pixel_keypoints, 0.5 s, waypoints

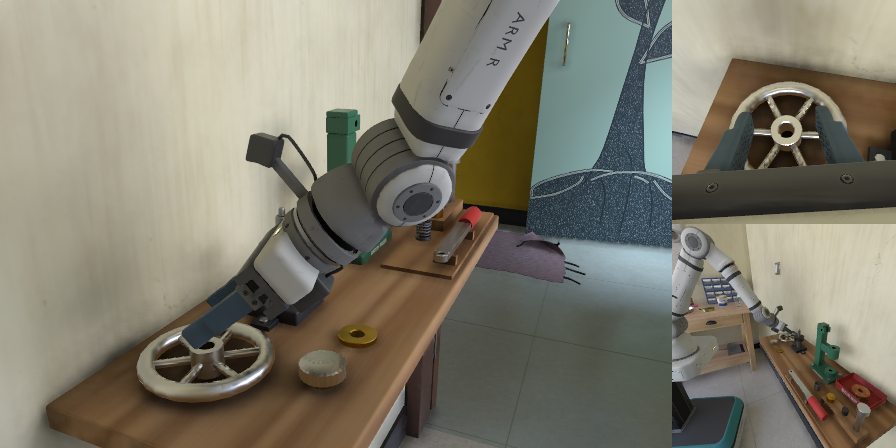R -116 85 540, -76 57 30, 13 -32 94, 54. Camera 314, 0 -95 -32

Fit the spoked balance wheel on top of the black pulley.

R466562516360691526383641505
